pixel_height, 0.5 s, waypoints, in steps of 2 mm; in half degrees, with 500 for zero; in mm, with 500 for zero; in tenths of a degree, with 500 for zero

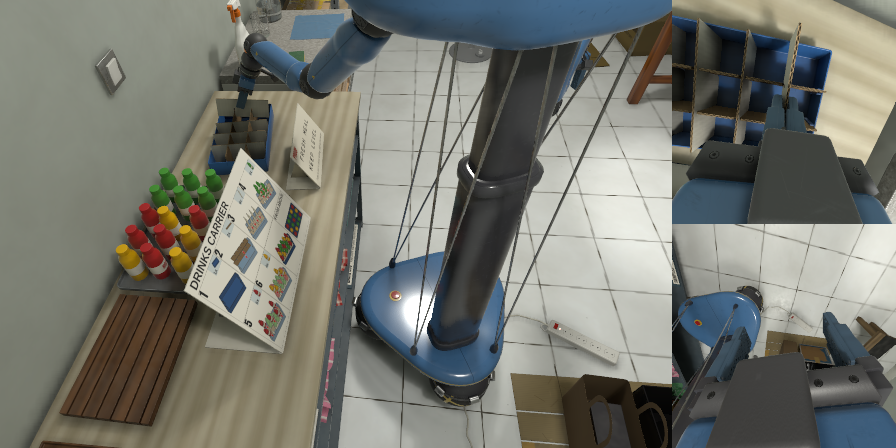R 686 857 1272, 0 100 0, 97 0 25, 94. L -393 855 1295, -43 90 -2, -3 0 100, 6. Base. Camera 1761, -5 76 65, 100 7 0

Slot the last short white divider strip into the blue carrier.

R560087452500500500500 L240105449500500493494 B500500500
